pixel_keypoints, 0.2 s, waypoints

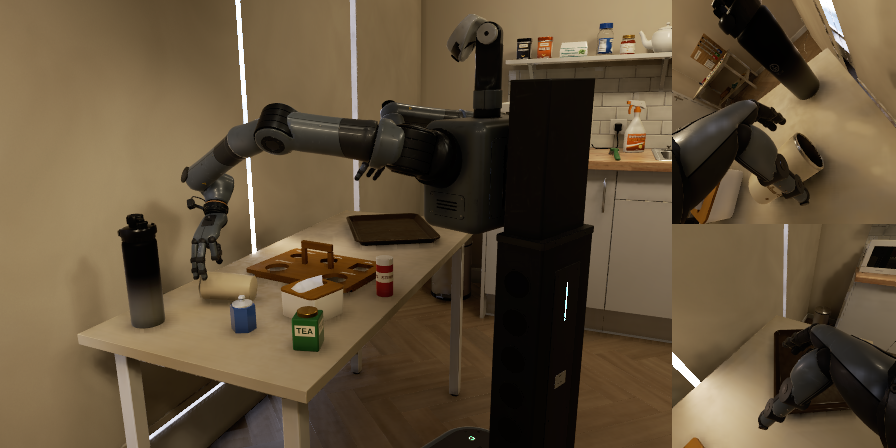R 87 -163 1789, -52 77 36, 30 -23 93, 96, tips 17 -13 122, 29 106 123, 6 107 125, -18 107 121. L -327 110 1418, 14 97 22, 20 -24 95, 96, tips 17 13 122, 29 -104 124, 6 -106 125, -13 -41 66. Base. Camera 1269, -3 -97 -24

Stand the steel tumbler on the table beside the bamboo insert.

R546379500t500500500i500500500m500500500r500500500 L366508504383566499367584510t500489502i499515501m500511500r500500500 B500500500
